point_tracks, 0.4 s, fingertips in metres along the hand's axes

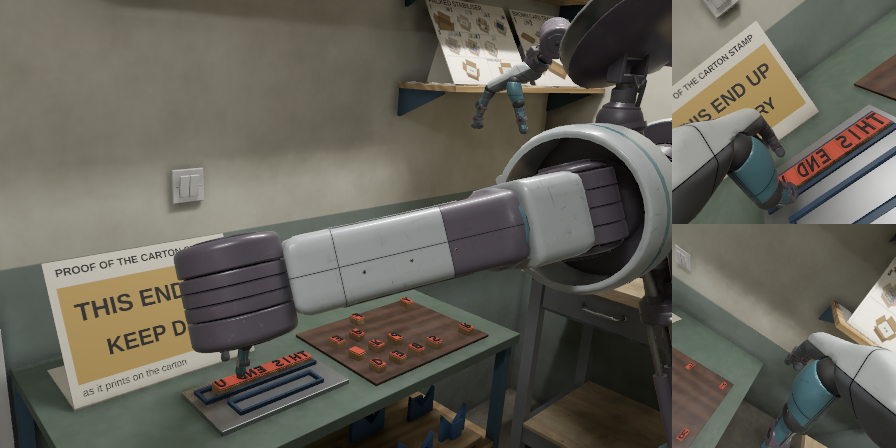R 437 -265 1544, -4 96 26, -66 -23 71, 119, tips 21 -14 152, 30 130 154, 6 130 155. L -217 286 1215, -5 96 26, 60 24 -77, 30, tips 21 -22 153, 22 -93 155, 9 -53 88. Base. Camera 1500, 4 -96 -26
0: (504.2, 77.6, 1.512)
1: (522.0, 126.6, 1.494)
2: (477.0, 121.3, 1.593)
3 thumb: (0.021, -0.014, 0.152)
4 index: (0.030, 0.130, 0.154)
5 middle: (0.006, 0.130, 0.155)
10: (231.7, 306.0, 1.184)
11: (237.3, 364.0, 1.196)
12: (226.4, 354.0, 1.234)
13 thumb: (0.021, -0.022, 0.153)
14 index: (0.022, -0.093, 0.155)
15 middle: (0.009, -0.053, 0.088)
base: (0.000, 0.000, 0.000)

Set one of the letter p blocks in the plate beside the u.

0: (504.1, 77.8, 1.513)
1: (521.9, 126.8, 1.495)
2: (476.9, 121.4, 1.594)
10: (260.8, 287.7, 1.228)
11: (260.2, 344.5, 1.235)
12: (260.4, 334.0, 1.283)
13 thumb: (0.021, -0.023, 0.153)
15 middle: (0.008, -0.055, 0.093)
